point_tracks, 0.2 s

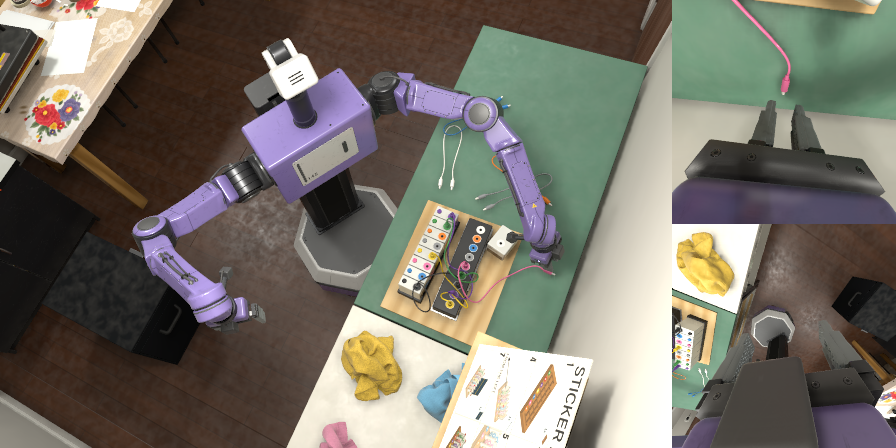R -235 242 1343, 17 36 92, -97 22 9, 94. L 625 112 1571, 44 48 76, 51 -83 23, 25. Base. Camera 2490, -17 -36 -92
0: (223.7, 310.0, 1.233)
1: (262.8, 315.4, 1.338)
2: (219.0, 324.8, 1.348)
10: (543.3, 242.8, 1.481)
11: (552.6, 255.1, 1.577)
12: (546.2, 268.0, 1.566)
base: (0.000, 0.000, 0.000)

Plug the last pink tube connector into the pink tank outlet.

0: (223.6, 309.8, 1.233)
1: (262.7, 315.2, 1.338)
2: (219.0, 324.6, 1.348)
10: (540.9, 245.8, 1.509)
11: (550.3, 257.9, 1.604)
12: (543.9, 270.6, 1.594)
